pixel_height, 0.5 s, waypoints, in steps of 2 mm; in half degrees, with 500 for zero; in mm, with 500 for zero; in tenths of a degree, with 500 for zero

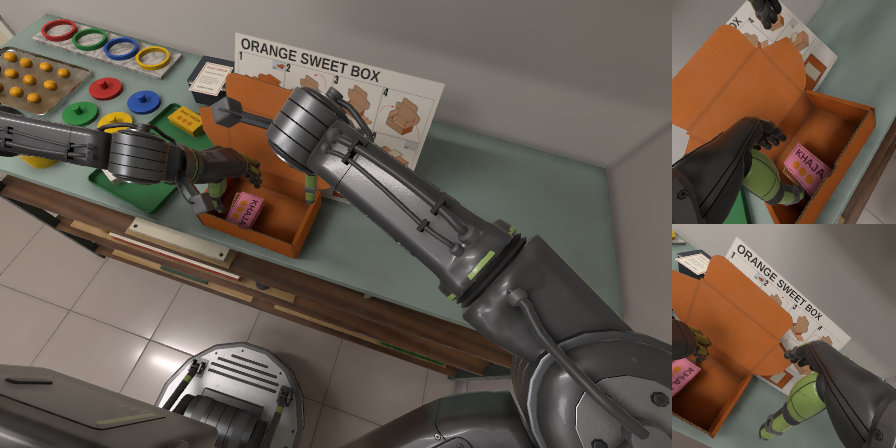R 4 421 324, 0 100 1, 29 -1 96, 96, tips 15 -13 123, 21 105 124, 4 107 125, -12 107 122, -28 101 104. L -164 549 348, 0 100 2, -69 1 -73, 72, tips 15 -3 124, 21 -90 125, 4 -91 125, -13 -91 122, -27 -92 108. Base. Camera 1510, 6 89 46, 100 -6 0

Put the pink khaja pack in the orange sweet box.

R321167544i500500500m500500500r500501500l499503498 L238197478500564501500t500500500i500500500m500500500r500500500l500500500 B500500500
